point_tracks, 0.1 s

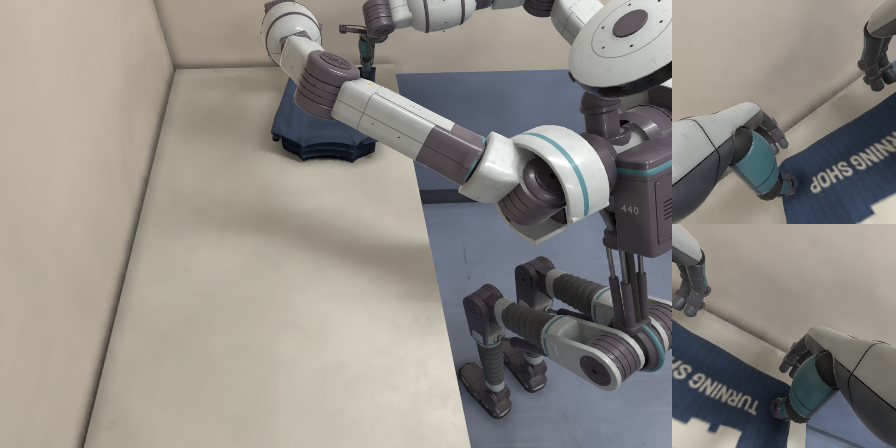R 97 -510 1593, -2 65 76, 4 -76 65, 48, tips 21 24 153, 30 92 155, 6 92 154. L -123 -518 1599, -1 65 76, -4 76 -65, 48, tips 21 -23 153, 30 -92 154, 6 -92 154. Base. Camera 1049, 0 -61 -79
0: (367.6, 29.8, 1.502)
1: (365.0, 70.9, 1.571)
2: (365.1, 59.1, 1.615)
3: (0.021, 0.024, 0.153)
4: (0.030, 0.092, 0.155)
5: (0.006, 0.092, 0.154)
10: (295.1, 27.7, 1.508)
11: (295.9, 68.8, 1.576)
12: (297.9, 57.3, 1.621)
13: (0.021, -0.023, 0.153)
14: (0.030, -0.092, 0.154)
15: (0.006, -0.092, 0.154)
base: (0.000, 0.000, 0.000)

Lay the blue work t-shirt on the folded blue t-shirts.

0: (367.7, 27.6, 1.496)
1: (365.4, 68.7, 1.568)
2: (365.5, 56.7, 1.611)
10: (294.9, 25.8, 1.503)
11: (295.8, 66.9, 1.574)
12: (297.8, 55.1, 1.617)
13: (0.021, -0.024, 0.153)
15: (0.006, -0.093, 0.154)
